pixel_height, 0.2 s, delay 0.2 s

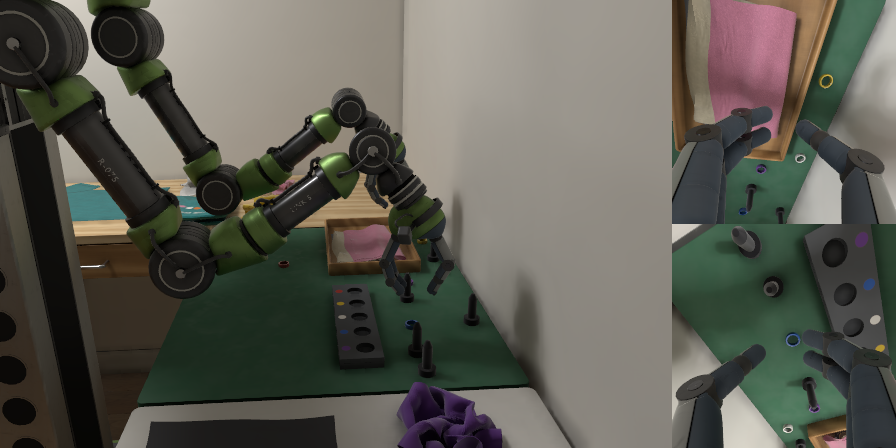R 124 410 862, 2 100 0, -96 2 28, 35, tips 0 -27 145, 12 26 147, -12 26 147. L 119 381 1262, 12 99 0, 97 -12 20, 23, tips 0 20 145, 12 -19 146, -12 -20 146. Base. Camera 509, -1 33 94, 100 2 0

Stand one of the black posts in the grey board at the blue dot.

R419304088500507502499t500500500i500501500m500499500 L390198127500500500501t500501500i500500500m500499500 B500500500
